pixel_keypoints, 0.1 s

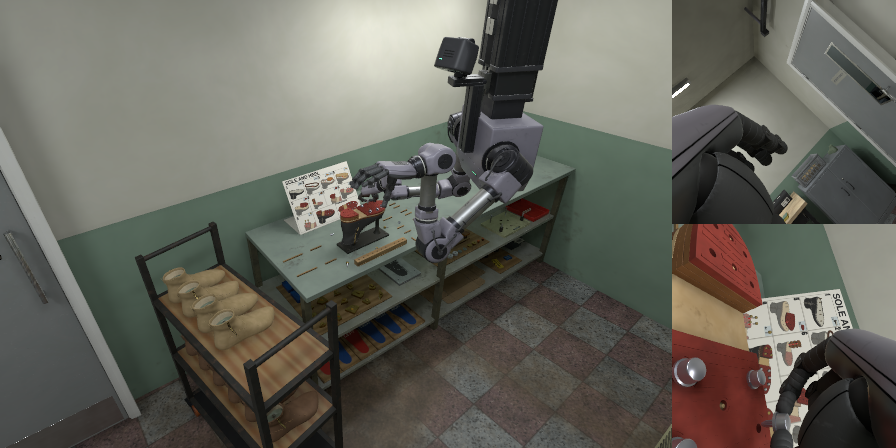R 160 -119 2088, -1 48 88, -98 -17 8, 3, tips 16 32 109, 22 56 109, 5 44 65, -12 42 57, -28 39 52. L 97 -87 1170, -58 79 20, 78 48 40, 96, tips 15 12 123, 26 -105 124, 5 -106 125, -16 -106 122, -40 -102 103. Base. Camera 1232, -3 -84 -54

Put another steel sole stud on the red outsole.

R532445501531465502529464501t501504498i500496498m500500501r500500500l500500500 L558402500 B500500500
